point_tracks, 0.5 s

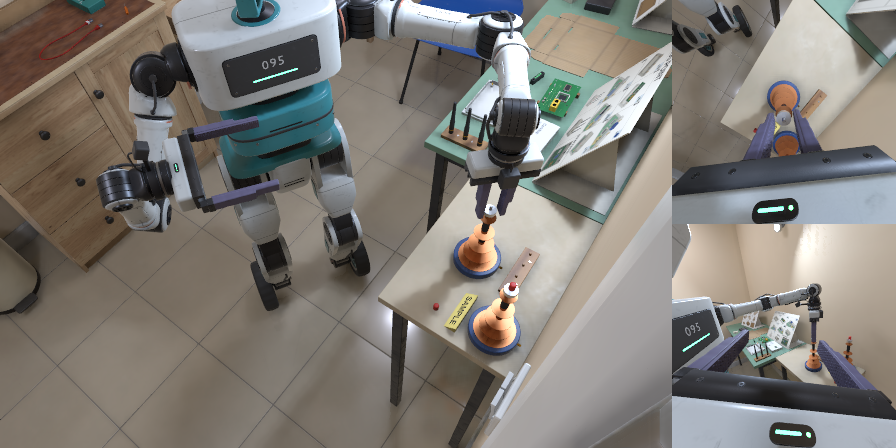R -136 -129 934, 94 -27 18, 32 88 -35, 128. L 321 -30 1056, 8 57 82, 99 -15 0, 34. Base. Camera 1074, -8 -57 -82
0: (196.0, 169.1, 0.911)
1: (250.4, 120.0, 0.960)
2: (272.2, 187.0, 0.908)
10: (500.1, 170.8, 0.957)
11: (502.6, 206.6, 1.056)
12: (476.7, 210.4, 1.056)
base: (0.000, 0.000, 0.000)

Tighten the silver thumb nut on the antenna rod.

0: (196.0, 169.0, 0.912)
1: (250.5, 120.0, 0.960)
2: (272.1, 187.0, 0.907)
10: (500.4, 170.9, 0.957)
11: (493.5, 198.8, 1.069)
12: (485.5, 218.2, 1.043)
